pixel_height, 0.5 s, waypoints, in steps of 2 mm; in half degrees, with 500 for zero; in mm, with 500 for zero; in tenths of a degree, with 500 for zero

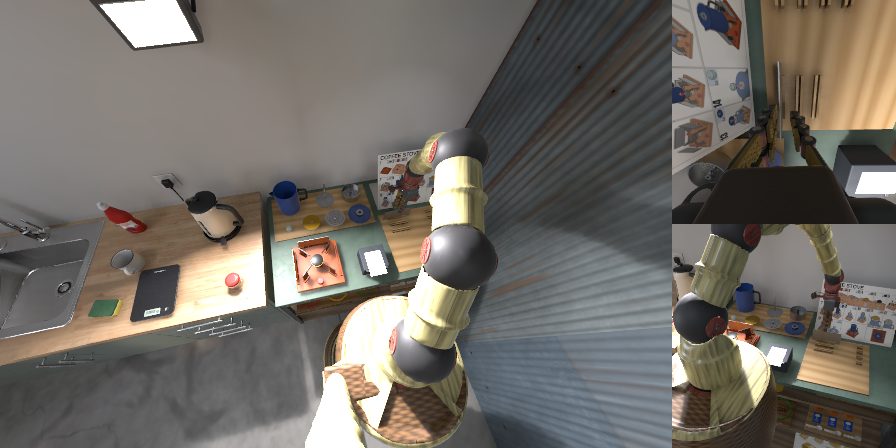R 317 933 632, -1 100 -1, 25 -1 -97, 20. Base. Camera 1899, 0 87 50, 100 0 0

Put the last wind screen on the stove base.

R400205483501504499500 B500500500
